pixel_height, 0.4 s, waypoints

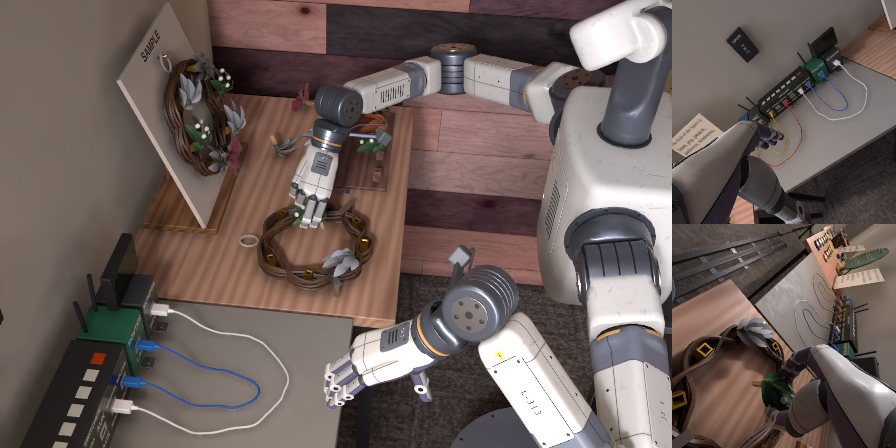R -39 1041 1221, -27 95 15, -14 11 -98, 44, tips 15 18 124, 23 78 126, 7 76 125, -10 42 56, -22 42 51. L 67 857 648, 0 100 0, 99 0 -12, 96, tips 15 12 123, 21 -106 124, 4 -106 125, -13 -107 122, -28 -104 102. Base. Camera 1141, 1 66 75, 100 -1 0

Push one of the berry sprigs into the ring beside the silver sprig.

R300245092495525527485t500511498i499494499m500494499r500500500l501499500 L379388284
